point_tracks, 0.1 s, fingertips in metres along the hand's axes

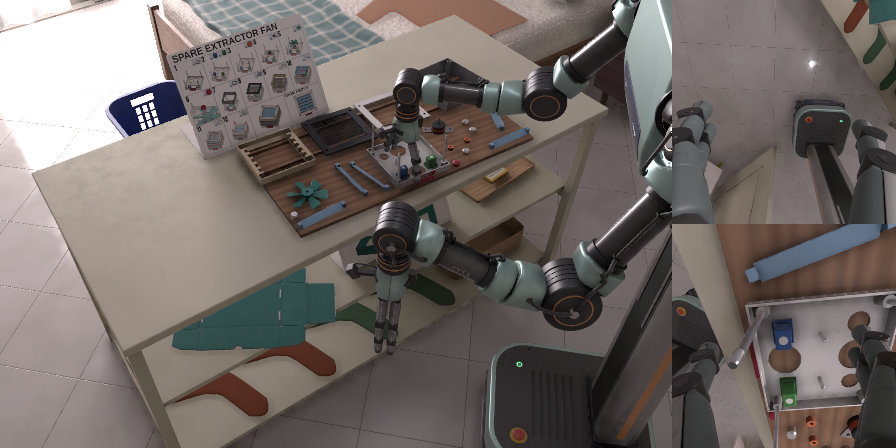R 181 -168 1764, 2 69 72, -44 -64 63, 126, tips 0 -73 146, 12 71 147, -12 71 147. L 104 172 1259, 2 70 71, 20 -70 68, 126, tips 0 75 145, 12 -74 147, -12 -74 147. Base. Camera 1214, -2 -70 -71
0: (405.2, 124.0, 1.678)
1: (416.9, 176.3, 1.718)
2: (389.3, 144.5, 1.810)
3 thumb: (0.000, -0.073, 0.146)
4 index: (0.012, 0.071, 0.147)
5 middle: (-0.012, 0.071, 0.147)
10: (391.9, 272.7, 1.173)
11: (394.7, 283.9, 1.309)
12: (383.6, 345.2, 1.209)
13 thumb: (0.000, 0.075, 0.145)
14 index: (0.012, -0.074, 0.147)
15 middle: (-0.012, -0.074, 0.147)
base: (0.000, 0.000, 0.000)

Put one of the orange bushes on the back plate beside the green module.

3 thumb: (0.000, -0.076, 0.145)
4 index: (0.012, 0.074, 0.146)
5 middle: (-0.012, 0.074, 0.146)
